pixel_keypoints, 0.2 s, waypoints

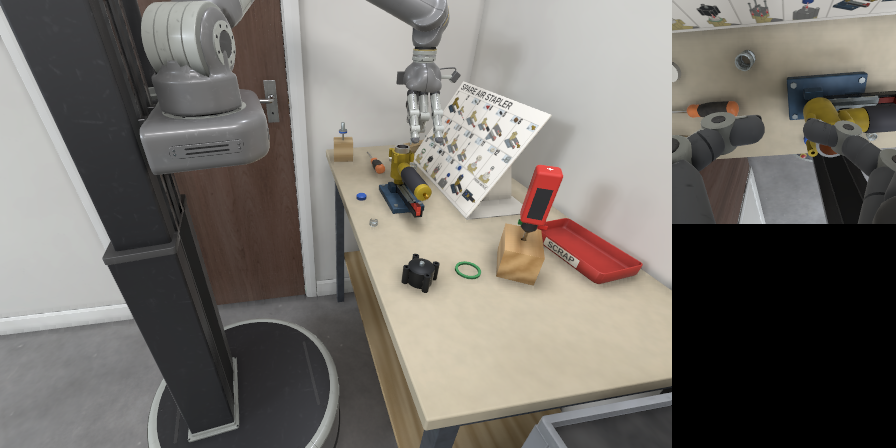R 226 -271 953, 0 85 53, 3 53 -85, 33, tips 0 -29 157, 30 125 157, 0 27 160, -30 124 157. Base. Camera 1295, -1 -84 -54

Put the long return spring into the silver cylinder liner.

R584307551575365550583374546t500500500i500500500m500500500r500500501 B500500500
